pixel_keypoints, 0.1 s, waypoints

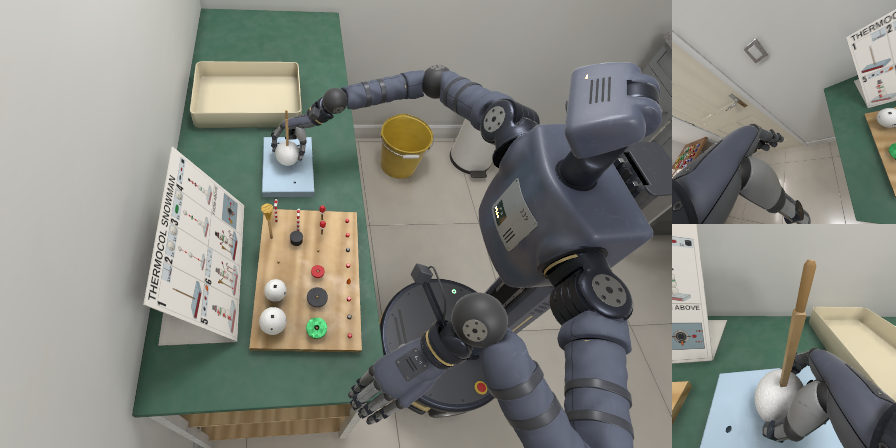R -152 -226 1338, -26 84 48, -91 -37 17, 69, tips 15 2 125, 24 86 126, 6 87 126, -10 43 56, -22 42 51. L 83 262 721, -7 54 84, 87 -37 31, 96, tips 15 12 123, 21 -106 124, 4 -106 125, -13 -107 122, -28 -104 102. Base. Camera 1090, 7 -54 -84

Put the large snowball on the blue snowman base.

R460339504461399504440387503t502514500i500492500m500493498r501499500l501499500 L562702500 B500500500
